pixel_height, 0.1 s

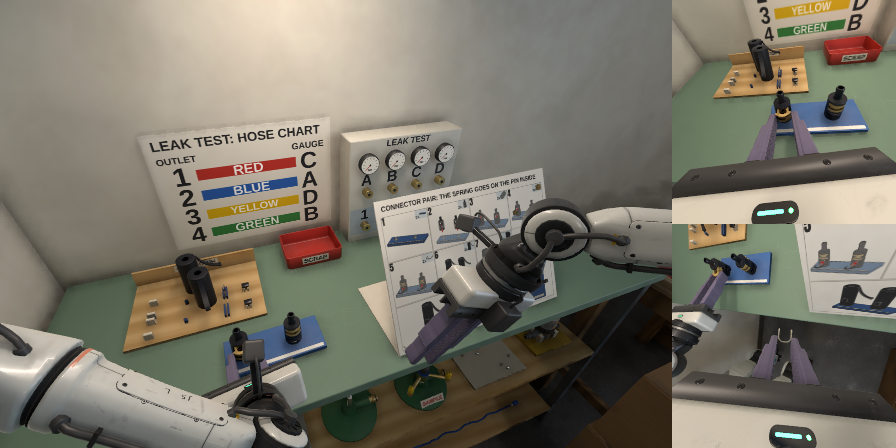R 134 436 286, -44 90 -1, 86 42 29, 24. L -162 506 322, -38 54 75, 89 0 45, 28. Base. Camera 554, 0 56 83, 100 0 0

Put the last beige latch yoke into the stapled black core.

R422352118500500500494 L242355048500500500494 B500500500
